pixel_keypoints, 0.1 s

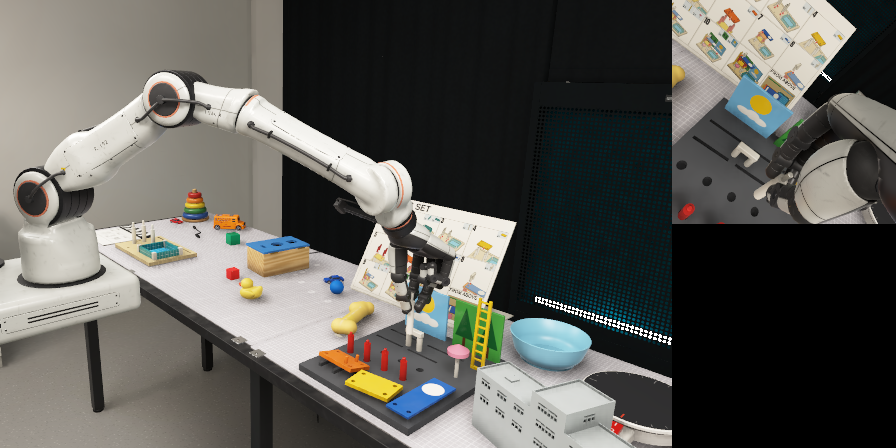R 153 161 1120, -2 97 25, 70 -16 69, 3, tips 21 54 177, 34 79 179, 9 78 178, -14 59 83, -31 58 75. Base. Camera 587, 3 -97 -25

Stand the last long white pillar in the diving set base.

R556522532550604533555601530t500506498i499496499m500498499r500500500l500500500 B500500500
